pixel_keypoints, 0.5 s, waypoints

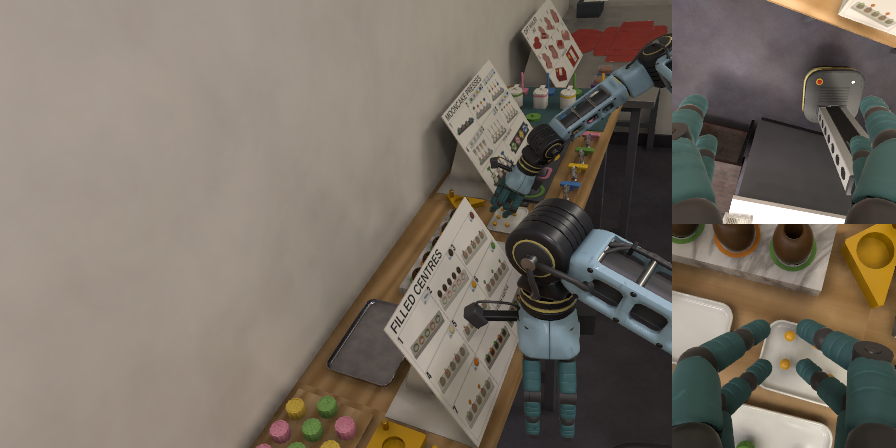R 441 -46 1523, -31 69 65, 26 -59 76, 19, tips 19 -18 131, 19 17 131, -19 18 131, -19 -18 131. L 259 194 699, 20 81 56, 23 -59 77, 112, tips 19 66 131, 19 -66 131, -19 -66 131, -19 66 131. Base. Camera 1823, -19 -81 -56

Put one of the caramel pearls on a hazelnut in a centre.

R687444517664500514664485518i500501500m500500500r500499500 L708629500 B500500500
